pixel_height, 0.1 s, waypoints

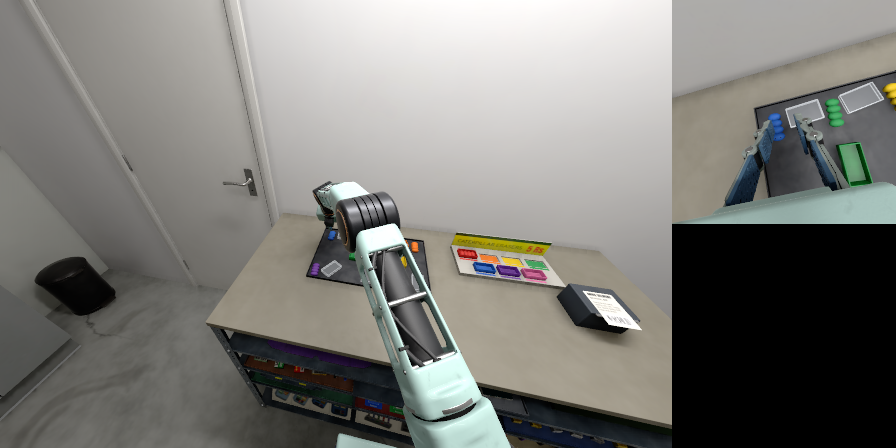R -1 590 769, 11 86 51, 98 0 -21, 37. Base. Camera 665, 0 60 80, 100 0 0

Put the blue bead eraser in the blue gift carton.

R330227067501499500500
